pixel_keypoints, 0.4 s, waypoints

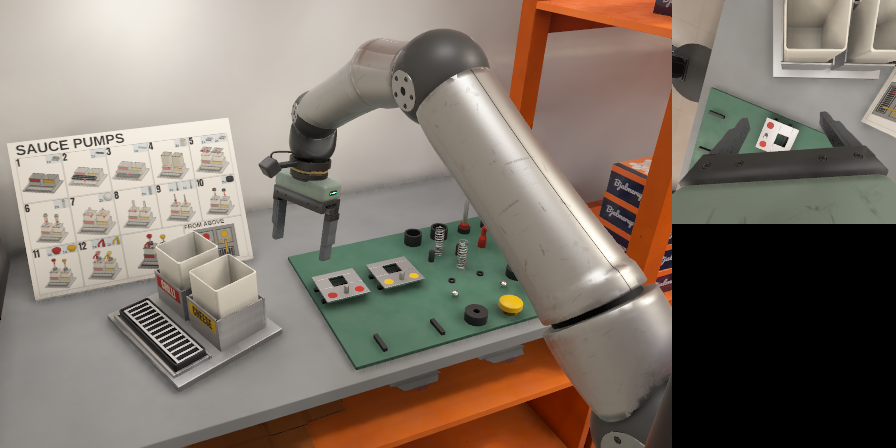R -61 32 1010, -13 93 34, -76 -31 57, 102. Camera 1458, -1 -88 -48

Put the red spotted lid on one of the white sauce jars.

R524469566515581551491532575
